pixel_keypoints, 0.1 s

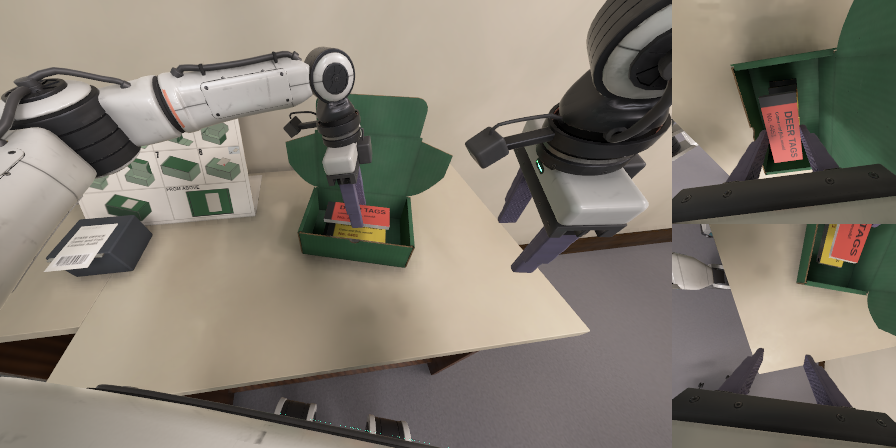R 271 23 338, 28 54 79, 15 -84 52, 74. L 49 -28 488, 23 69 69, 16 -72 67, 57. Base. Camera 447, 0 -67 -74

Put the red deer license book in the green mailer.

R716441500 L512433582524481558521511582 B500500500
